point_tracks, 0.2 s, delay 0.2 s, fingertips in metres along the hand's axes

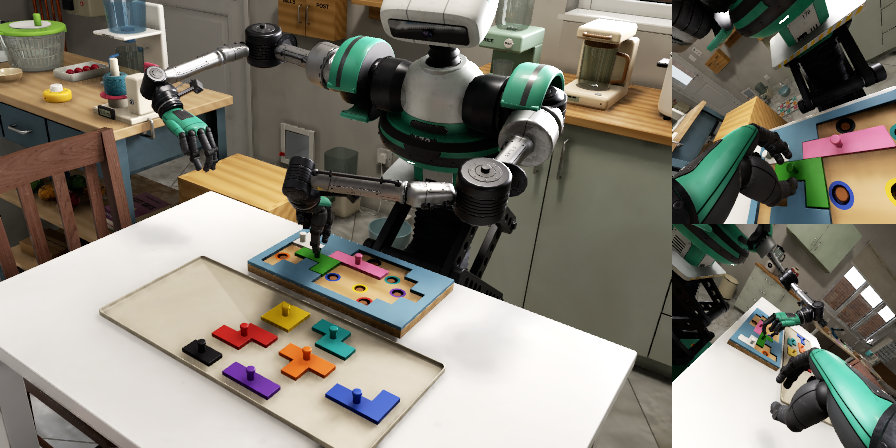R -301 -134 1496, 17 95 28, 70 8 -71, 26, tips 15 26 124, 23 67 125, 7 67 125, -9 40 66, -21 39 59. L -37 38 1385, -4 87 49, -22 48 -85, 26, tips 15 -26 125, 24 -67 125, 6 -68 126, -10 -40 66, -22 -39 59. Base. Camera 737, 3 -89 -46
0: (190.3, 111.5, 1.462)
1: (197.0, 163.8, 1.512)
2: (208.4, 164.1, 1.479)
3 thumb: (0.015, 0.026, 0.124)
4 index: (0.023, 0.067, 0.125)
5 middle: (0.007, 0.067, 0.125)
6 ring: (-0.009, 0.040, 0.066)
7 little: (-0.021, 0.039, 0.059)
10: (318.8, 190.0, 1.326)
11: (314.7, 246.5, 1.366)
12: (320.1, 235.6, 1.405)
13 thumb: (0.015, -0.026, 0.125)
14 index: (0.024, -0.067, 0.125)
15 middle: (0.006, -0.068, 0.126)
16 ring: (-0.010, -0.040, 0.066)
17 little: (-0.022, -0.039, 0.059)
base: (0.000, 0.000, 0.000)

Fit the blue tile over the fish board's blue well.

0: (190.4, 111.5, 1.462)
1: (197.0, 163.8, 1.512)
2: (208.4, 164.1, 1.479)
10: (326.6, 200.3, 1.243)
11: (325.7, 260.2, 1.283)
12: (322.3, 247.7, 1.322)
13 thumb: (0.015, -0.027, 0.125)
17 little: (-0.021, -0.039, 0.059)
